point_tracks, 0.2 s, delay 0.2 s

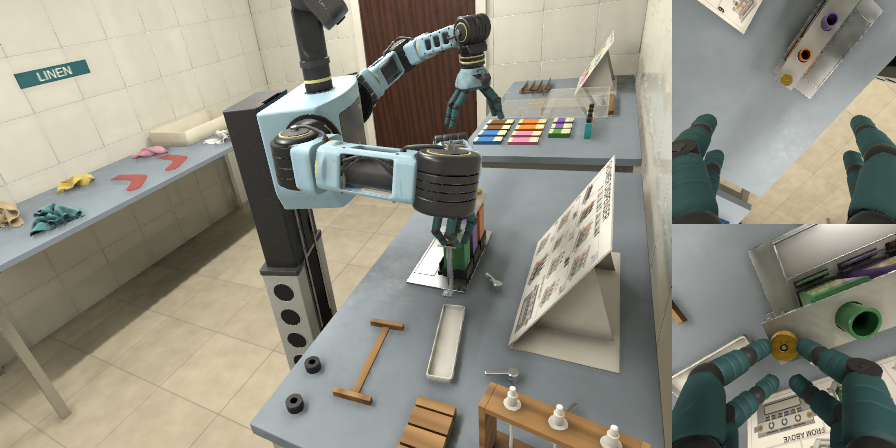R 279 36 998, 17 87 46, 77 -41 50, 19, tips 19 -18 131, 19 18 131, -19 12 129, -19 -12 130. L 373 -287 1150, 17 87 46, -98 20 -1, 112, tips 19 66 131, 19 -67 131, -19 -66 131, -19 66 131. Base. Camera 686, -17 -87 -46
0: (451.7, 191.9, 0.943)
1: (448.5, 241.8, 0.988)
2: (459.1, 234.7, 1.008)
3: (0.019, -0.018, 0.131)
4: (0.019, 0.018, 0.131)
5: (-0.019, 0.012, 0.129)
6: (-0.019, -0.012, 0.130)
10: (471.8, 71.0, 1.095)
11: (449.0, 121.6, 1.149)
12: (496.5, 112.2, 1.151)
13: (0.019, 0.066, 0.131)
14: (0.019, -0.067, 0.131)
15: (-0.019, -0.066, 0.131)
16: (-0.019, 0.066, 0.131)
base: (0.000, 0.000, 0.000)

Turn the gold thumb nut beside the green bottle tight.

0: (443.9, 193.6, 0.942)
1: (441.5, 239.8, 1.001)
2: (451.1, 240.0, 0.993)
3: (0.019, 0.003, 0.120)
4: (0.019, -0.014, 0.113)
5: (-0.019, -0.014, 0.114)
6: (-0.019, 0.015, 0.114)
10: (471.9, 71.0, 1.095)
11: (449.1, 121.7, 1.149)
12: (496.5, 112.2, 1.151)
16: (-0.019, 0.065, 0.131)
